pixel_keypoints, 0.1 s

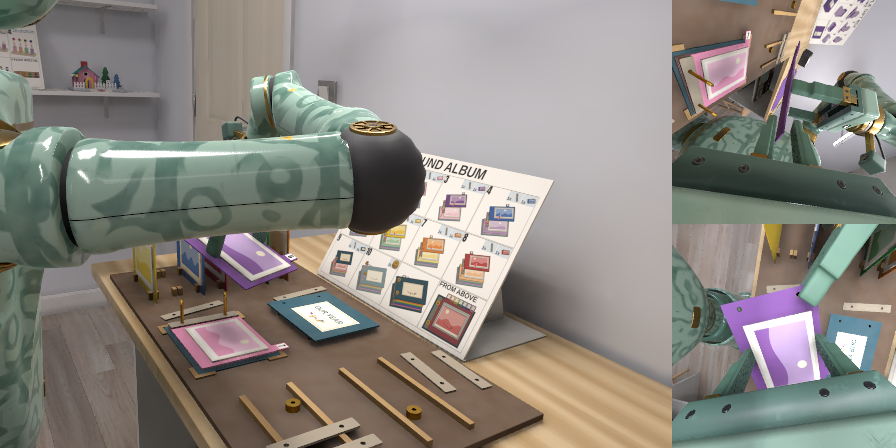R -140 24 816, -33 85 42, 56 -18 81, 83. L -166 -7 882, 14 49 -86, 33 -84 -42, 22. Camera 401, 5 -97 -25

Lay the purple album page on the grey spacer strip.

R425411500379533505424513496 L394439511
